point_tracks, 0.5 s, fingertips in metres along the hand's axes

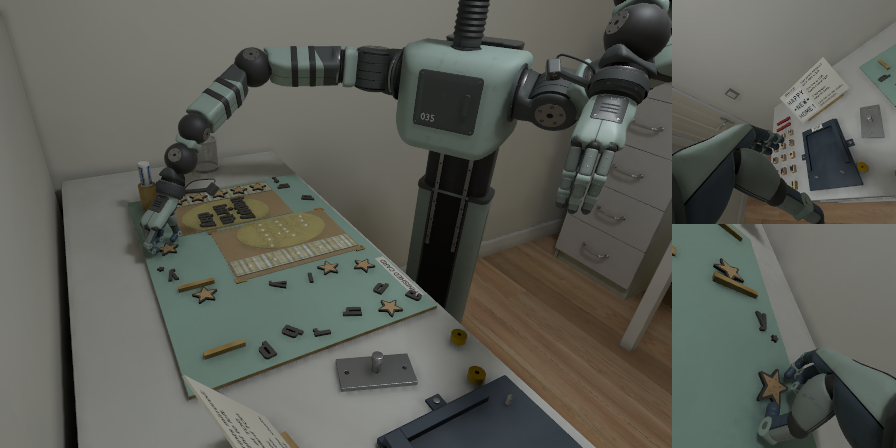R -381 53 1003, -5 86 50, -43 44 -79, 23, tips 13 14 91, 14 63 92, 5 37 62, -8 34 55. L 303 -47 579, -5 86 51, 52 -41 75, 81, tips 13 10 103, 18 -89 104, 3 -89 105, -11 -90 102. Base. Camera 584, 5 -86 -50
0: (155.8, 198.7, 0.942)
1: (170.9, 242.1, 1.019)
2: (156.9, 251.3, 0.986)
3 thumb: (0.013, 0.014, 0.091)
4 index: (0.014, 0.063, 0.092)
5 middle: (0.005, 0.037, 0.062)
6 ring: (-0.008, 0.034, 0.055)
10: (602.7, 92.5, 0.518)
11: (574.9, 173.6, 0.617)
12: (564.9, 201.1, 0.542)
13 thumb: (0.013, 0.010, 0.103)
14 index: (0.018, -0.089, 0.104)
15 middle: (0.003, -0.089, 0.105)
16 ring: (-0.011, -0.090, 0.102)
base: (0.000, 0.000, 0.000)

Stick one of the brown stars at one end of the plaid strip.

0: (156.5, 201.9, 0.947)
1: (171.0, 245.2, 1.023)
2: (157.9, 253.9, 0.991)
3 thumb: (0.013, 0.017, 0.090)
4 index: (0.013, 0.063, 0.091)
5 middle: (0.005, 0.036, 0.062)
10: (602.8, 92.5, 0.519)
11: (575.0, 173.5, 0.617)
12: (565.1, 201.1, 0.542)
